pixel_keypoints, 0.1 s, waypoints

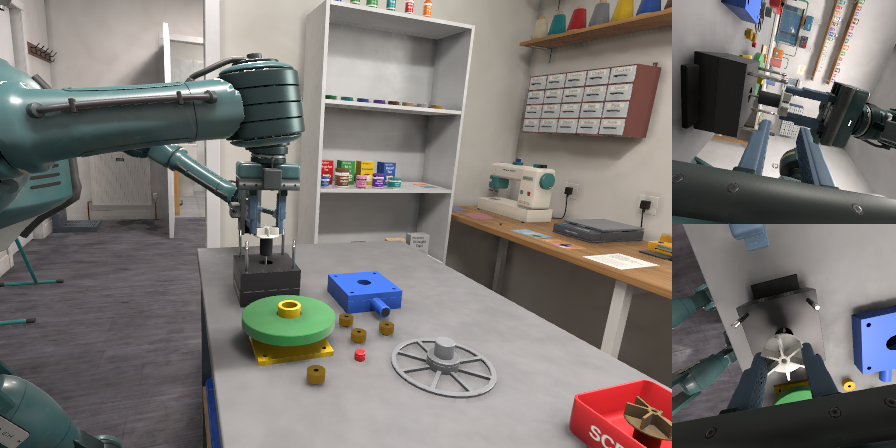R -131 6 780, -6 97 22, 94 -2 35, 38. L -172 -12 890, 34 22 -91, 7 -97 -21, 30. Base. Camera 323, 6 -97 -22

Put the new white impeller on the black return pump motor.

R432441513417534514443533511 L413475501420474501420507501 B500500500
